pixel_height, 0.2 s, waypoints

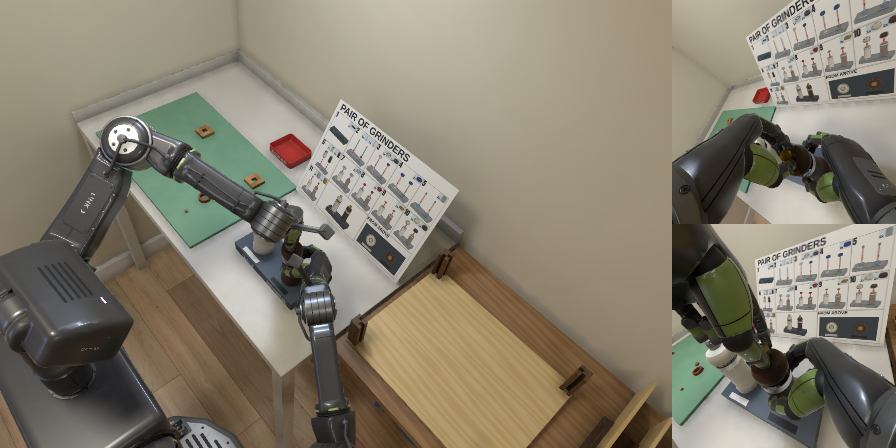R -26 1004 694, -60 61 51, 65 0 76, 41, tips 16 17 124, 24 73 125, 6 73 124, -10 43 56, -22 42 51. L -33 933 698, 0 100 0, -16 0 -99, 11, tips 16 -34 124, 24 -60 125, 6 -60 125, -10 -40 62, -21 -40 56. Base. Camera 1113, 6 78 63, 100 -7 0

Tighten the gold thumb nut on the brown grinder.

R293260109500500500485t502532491i498486497m500485495r500499500l501499501 L290240180500543500489t502475489i497514495m500512495r500500497l500500498 B500500500
